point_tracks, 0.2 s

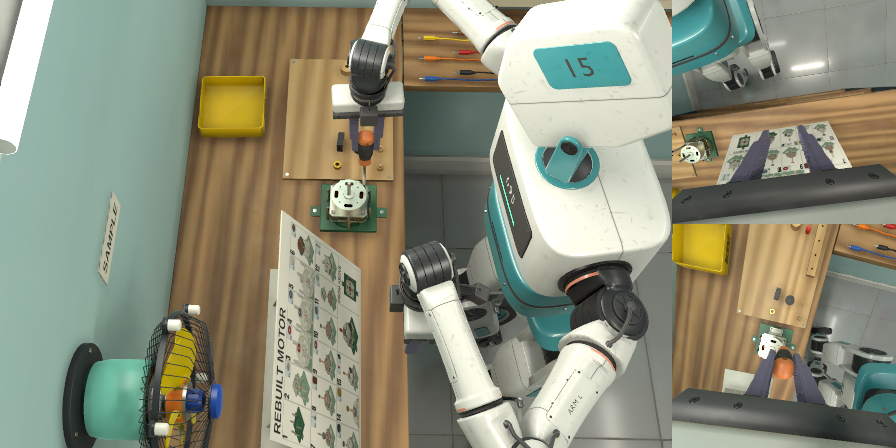R 59 -161 1614, 1 46 89, 100 -5 2, 31. L 127 179 1366, 0 46 89, -2 89 -46, 51. Base. Camera 1578, -1 -46 -89
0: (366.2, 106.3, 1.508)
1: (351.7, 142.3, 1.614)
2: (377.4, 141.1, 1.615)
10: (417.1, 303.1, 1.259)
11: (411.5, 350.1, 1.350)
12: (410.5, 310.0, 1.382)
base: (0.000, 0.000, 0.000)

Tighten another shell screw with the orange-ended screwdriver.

0: (366.2, 106.4, 1.509)
1: (354.0, 142.5, 1.615)
2: (375.0, 141.4, 1.616)
10: (417.0, 303.1, 1.260)
11: (411.4, 350.1, 1.350)
12: (410.5, 310.1, 1.382)
